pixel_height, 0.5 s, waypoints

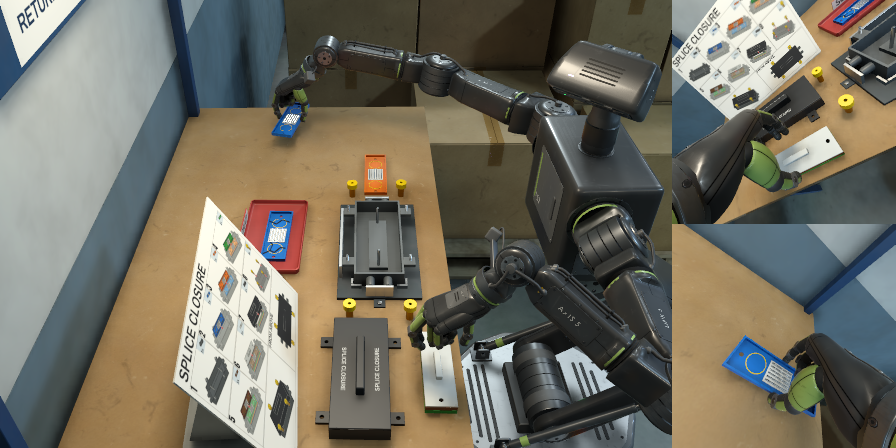R -149 939 1641, -1 100 0, -97 -1 25, 34, tips 15 13 125, 15 80 125, 7 44 65, -10 42 58, -21 41 53. L 166 914 797, 0 100 0, 100 0 1, 61, tips 15 -9 125, 24 -85 126, 7 -85 125, -10 -40 66, -21 -39 60. Base. Camera 996, -2 63 78, 100 2 0

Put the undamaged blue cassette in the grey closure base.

R290115054500500500485t499507499i501494500m500500501r500500500l500500500 L441337082500500500499t500500500i500500500m500500500r500500500l500500500 B493525477
